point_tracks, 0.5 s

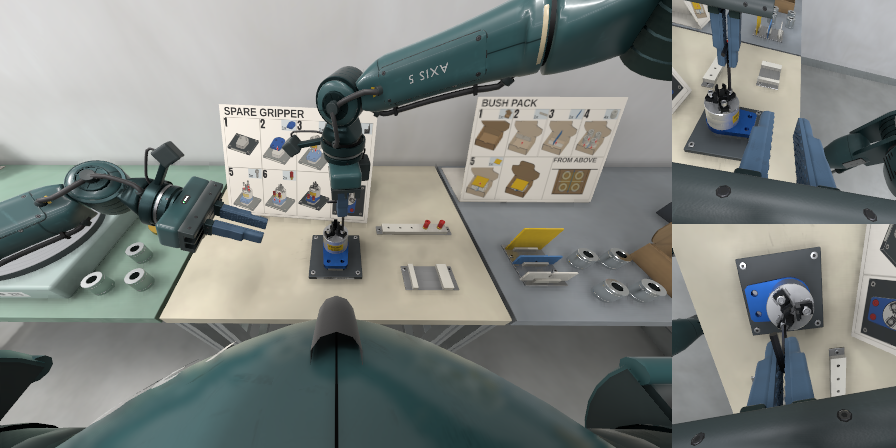R 12 -31 458, 1 67 74, -9 -74 67, 4. L -130 9 372, 92 28 28, -2 74 -67, 20. Base. Head 0 48. Camera 1345, 0 -67 -74
0: (341.8, 154.9, 0.369)
1: (341.6, 211.8, 0.450)
2: (340.4, 203.6, 0.466)
10: (175.9, 206.6, 0.339)
11: (253.5, 237.5, 0.359)
12: (259.6, 219.4, 0.386)
base: (0.000, 0.000, 0.000)
head: (0.002, 0.838)

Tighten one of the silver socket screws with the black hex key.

0: (342.5, 152.5, 0.364)
1: (343.2, 209.3, 0.447)
2: (339.2, 203.0, 0.459)
10: (175.9, 206.7, 0.339)
11: (253.4, 237.5, 0.359)
12: (259.5, 219.4, 0.386)
head: (0.003, 0.838)
